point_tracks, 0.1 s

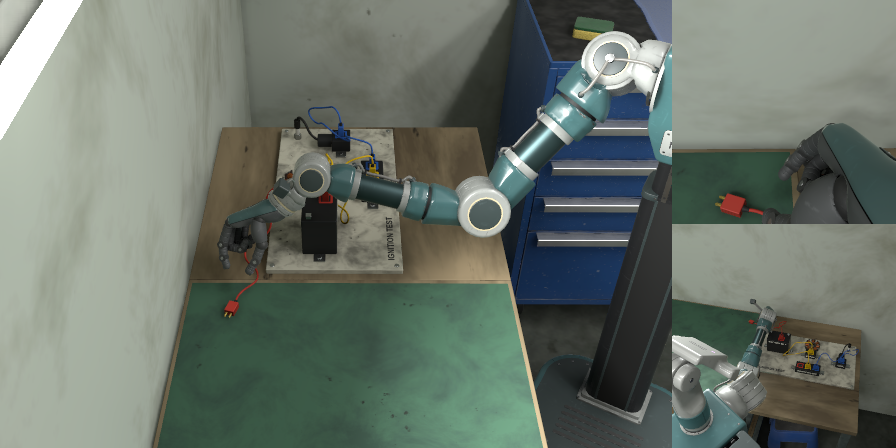R -184 77 1512, -19 97 13, -94 -22 25, 18, tips 15 24 124, 15 70 125, 7 43 74, -10 41 66, -22 39 60. Base. Camera 1096, -1 -76 -65
0: (248.7, 201.8, 1.497)
1: (246.5, 266.3, 1.507)
2: (228.2, 261.7, 1.517)
3: (0.015, 0.024, 0.124)
4: (0.015, 0.070, 0.125)
5: (0.007, 0.043, 0.074)
6: (-0.010, 0.041, 0.066)
7: (-0.022, 0.039, 0.060)
base: (0.000, 0.000, 0.000)

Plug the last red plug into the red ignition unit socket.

0: (248.1, 204.8, 1.501)
1: (246.3, 269.2, 1.511)
2: (227.9, 264.8, 1.519)
3: (0.015, 0.023, 0.125)
7: (-0.021, 0.039, 0.059)
